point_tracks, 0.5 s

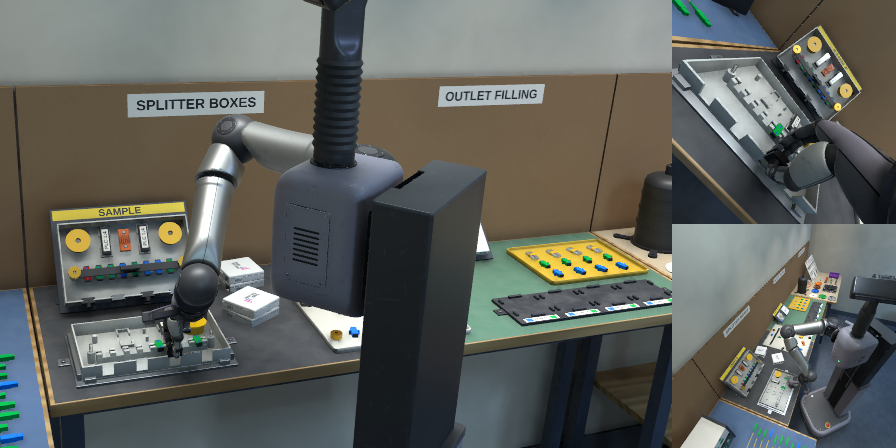R -293 226 1622, -8 92 38, -40 -38 83, 14, tips 13 26 104, 20 53 105, 6 52 104, -8 36 47. Base. Camera 857, 6 -93 -36
0: (174.7, 288.4, 1.576)
1: (176.1, 352.0, 1.607)
2: (171.5, 342.7, 1.636)
3: (0.013, 0.026, 0.104)
4: (0.020, 0.053, 0.105)
5: (0.006, 0.052, 0.104)
6: (-0.008, 0.036, 0.047)
base: (0.000, 0.000, 0.000)

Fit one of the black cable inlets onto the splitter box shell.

0: (175.2, 289.7, 1.577)
1: (175.6, 351.2, 1.614)
2: (172.9, 345.8, 1.631)
3: (0.014, 0.037, 0.101)
4: (0.019, 0.047, 0.104)
5: (0.005, 0.047, 0.102)
6: (-0.008, 0.035, 0.048)
